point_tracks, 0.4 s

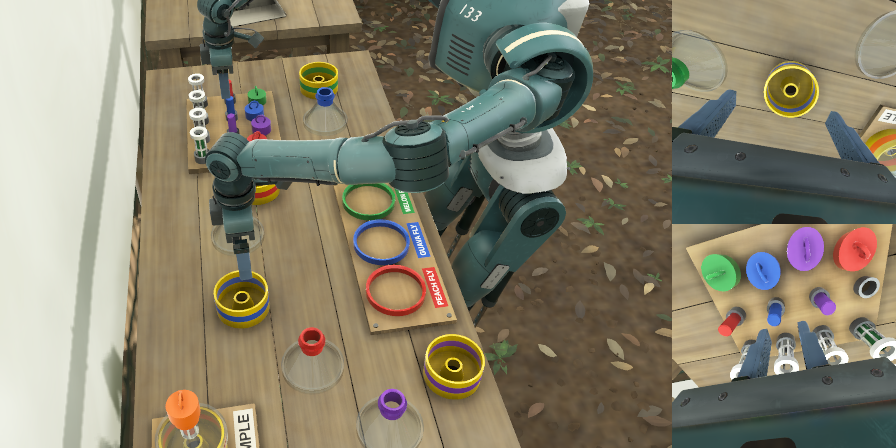R -261 -320 1638, -2 70 71, 17 70 -69, 34. L -165 42 1235, 0 70 71, 17 70 -69, 110. Base. Camera 1053, 0 -70 -71
0: (218.8, 41.9, 1.553)
1: (223.4, 80.7, 1.657)
2: (224.7, 93.7, 1.620)
10: (234.9, 197.4, 1.149)
11: (244.8, 274.2, 1.190)
12: (239.3, 221.1, 1.280)
base: (0.000, 0.000, 0.000)

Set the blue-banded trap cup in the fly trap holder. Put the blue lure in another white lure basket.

0: (221.3, 41.9, 1.567)
1: (225.9, 80.4, 1.671)
2: (227.2, 93.3, 1.634)
10: (231.6, 232.9, 1.179)
11: (241.1, 306.8, 1.219)
12: (236.0, 252.6, 1.309)
